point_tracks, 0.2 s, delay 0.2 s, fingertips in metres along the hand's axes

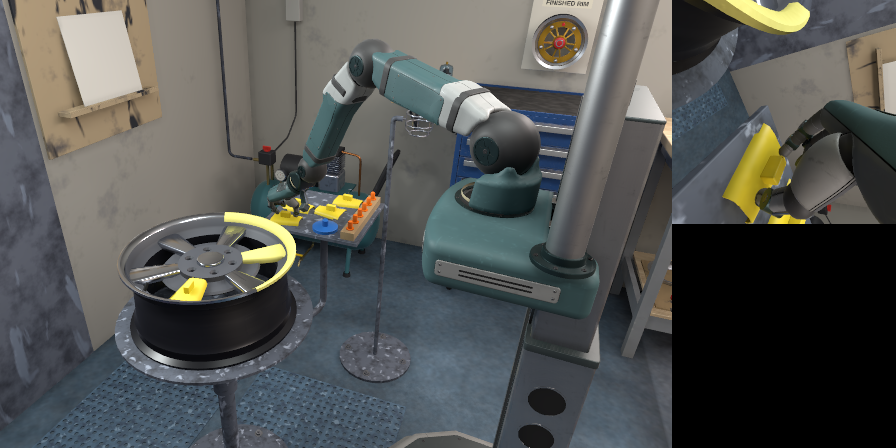R -150 -35 1499, 12 55 83, -96 -15 24, 27, tips 15 18 124, 15 76 126, 7 44 74. Base. Camera 698, 2 -89 -46
0: (276.4, 186.8, 1.400)
1: (292.4, 212.3, 1.493)
2: (277.7, 210.1, 1.504)
3 thumb: (0.015, 0.018, 0.124)
4 index: (0.015, 0.076, 0.126)
5 middle: (0.007, 0.044, 0.074)
base: (0.000, 0.000, 0.000)

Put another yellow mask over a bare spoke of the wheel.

0: (276.4, 186.8, 1.400)
1: (290.6, 212.1, 1.495)
2: (279.4, 210.4, 1.503)
3 thumb: (0.015, 0.025, 0.124)
4 index: (0.015, 0.066, 0.126)
5 middle: (0.007, 0.043, 0.074)
